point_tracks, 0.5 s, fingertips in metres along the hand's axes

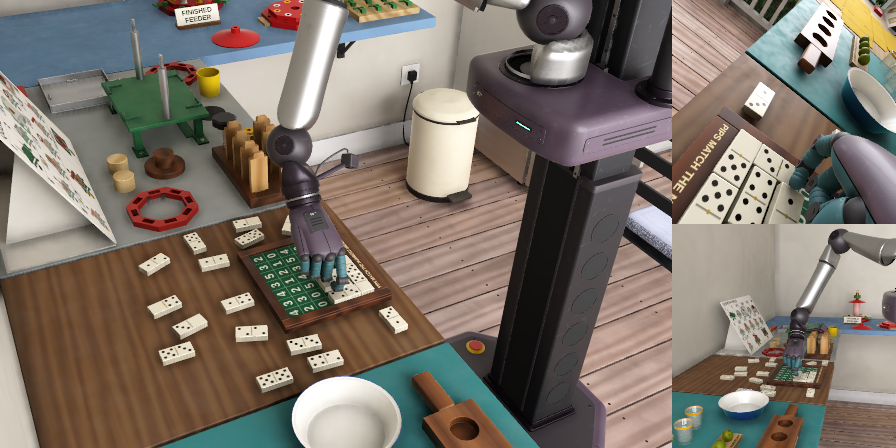R -18 96 1312, -2 81 58, 45 53 -72, 29, tips 16 17 107, 16 77 108, 6 45 63, -10 42 57, -22 42 51. Base. Camera 869, 3 -81 -58
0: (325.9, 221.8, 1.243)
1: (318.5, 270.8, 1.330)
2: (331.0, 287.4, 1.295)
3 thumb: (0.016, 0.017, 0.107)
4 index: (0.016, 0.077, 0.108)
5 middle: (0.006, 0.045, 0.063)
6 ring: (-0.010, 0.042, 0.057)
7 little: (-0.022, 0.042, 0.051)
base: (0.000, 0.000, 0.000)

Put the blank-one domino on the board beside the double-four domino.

0: (328.6, 224.4, 1.245)
1: (321.0, 273.1, 1.332)
2: (333.6, 289.7, 1.297)
3 thumb: (0.016, 0.016, 0.108)
4 index: (0.016, 0.078, 0.108)
6 ring: (-0.010, 0.041, 0.056)
7 little: (-0.021, 0.042, 0.051)
